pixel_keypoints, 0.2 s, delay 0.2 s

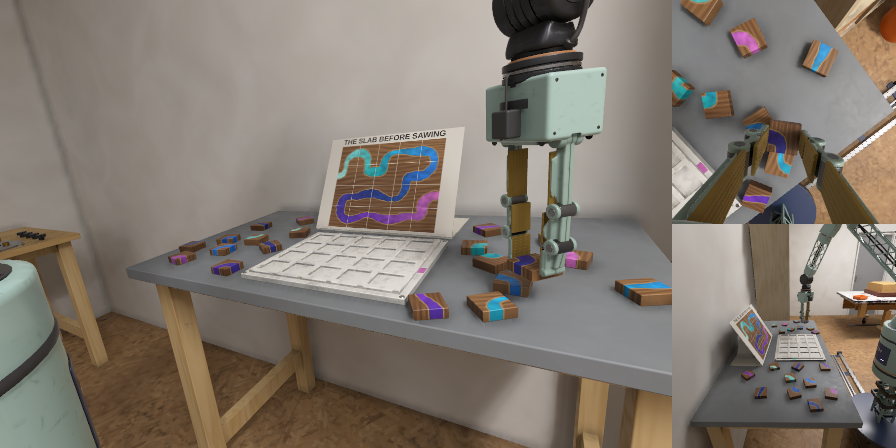R 295 40 506, 12 96 25, 21 23 -95, 50. Base. Camera 1102, -11 -96 -25

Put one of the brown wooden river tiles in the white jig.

R626419618610522587645532637
